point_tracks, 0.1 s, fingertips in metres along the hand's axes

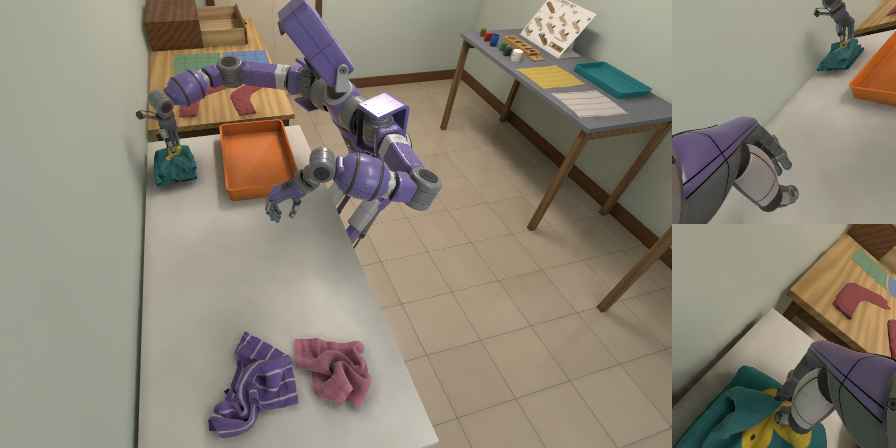R -661 -299 1603, 8 90 44, -33 -39 86, 0, tips 9 32 124, 21 45 124, 3 50 127, -13 48 122. L -148 -31 1161, -5 70 71, 100 8 -1, 21, tips 15 -29 124, 21 -65 125, 4 -65 125, -13 -65 122. Base. Camera 1034, 5 -70 -71
0: (162.1, 118.0, 1.551)
1: (170.0, 148.9, 1.595)
2: (170.1, 147.7, 1.612)
3 thumb: (0.009, 0.032, 0.124)
4 index: (0.021, 0.045, 0.124)
5 middle: (0.003, 0.050, 0.127)
6 ring: (-0.013, 0.048, 0.122)
10: (282.2, 180.2, 1.076)
11: (291.2, 212.9, 1.161)
12: (277.1, 211.9, 1.161)
13 thumb: (0.015, -0.029, 0.124)
14 index: (0.021, -0.065, 0.125)
15 middle: (0.004, -0.065, 0.125)
16 ring: (-0.013, -0.065, 0.122)
base: (0.000, 0.000, 0.000)

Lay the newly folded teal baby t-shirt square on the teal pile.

0: (162.7, 118.9, 1.555)
1: (170.4, 149.6, 1.600)
2: (170.5, 148.4, 1.617)
3 thumb: (0.019, 0.068, 0.108)
4 index: (0.019, 0.027, 0.114)
5 middle: (0.005, 0.037, 0.119)
6 ring: (-0.012, 0.047, 0.122)
10: (282.2, 180.2, 1.076)
11: (291.1, 212.9, 1.161)
12: (277.0, 211.8, 1.161)
14 index: (0.021, -0.066, 0.125)
